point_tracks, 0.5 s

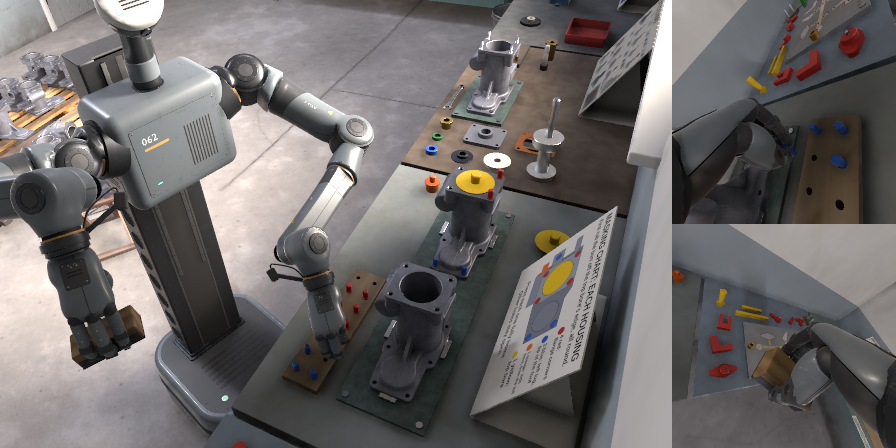R -329 160 840, 6 74 67, 41 59 -69, 42, tips 16 15 124, 26 73 125, 6 73 124, -15 73 121. L -9 257 1162, 22 76 61, -19 -58 79, 3, tips 17 -37 123, 24 -57 124, 6 -57 124, -14 -42 56. Base. Camera 1040, -7 -74 -67
0: (85.7, 275.6, 0.760)
1: (111.8, 315.3, 0.862)
2: (117.5, 345.3, 0.819)
3: (0.016, 0.015, 0.124)
4: (0.026, 0.073, 0.125)
5: (0.006, 0.073, 0.124)
6: (-0.015, 0.073, 0.121)
10: (316.6, 308.4, 1.089)
11: (329.6, 342.8, 1.172)
12: (331.7, 351.3, 1.153)
13: (0.017, -0.037, 0.123)
14: (0.024, -0.057, 0.124)
15: (0.006, -0.057, 0.124)
16: (-0.014, -0.042, 0.056)
base: (0.000, 0.000, 0.000)

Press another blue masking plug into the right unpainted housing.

0: (86.1, 275.6, 0.760)
1: (112.6, 318.9, 0.856)
2: (116.9, 341.6, 0.824)
3: (0.019, 0.050, 0.114)
4: (0.024, 0.055, 0.121)
5: (0.007, 0.063, 0.121)
6: (-0.014, 0.069, 0.120)
10: (358.2, 321.2, 1.039)
11: (368.5, 357.6, 1.119)
12: (370.1, 365.6, 1.103)
13: (0.019, -0.051, 0.119)
14: (0.024, -0.051, 0.122)
15: (0.006, -0.050, 0.122)
16: (-0.013, -0.043, 0.056)
